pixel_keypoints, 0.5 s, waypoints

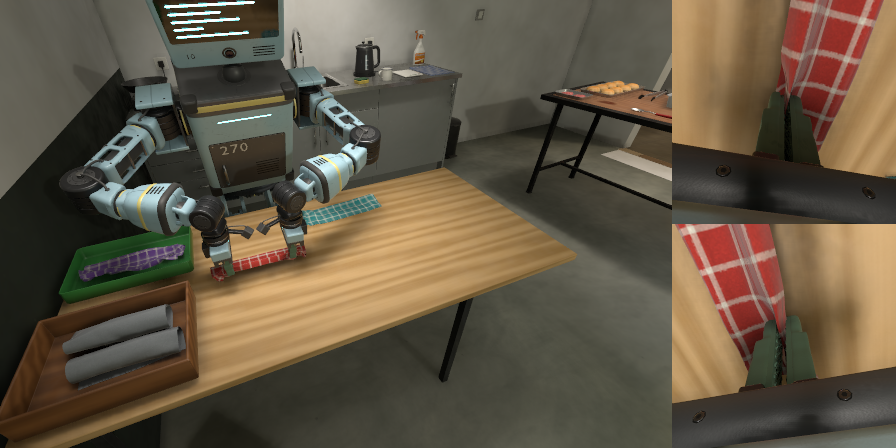R -309 133 939, 6 77 64, 33 59 -74, 6. L -134 89 990, -5 77 63, -34 -61 72, 3. Base. Camera 681, -4 -81 -59

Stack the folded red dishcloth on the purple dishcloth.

R375487468388534467388539474 L450463470452510469453514476 B500500500
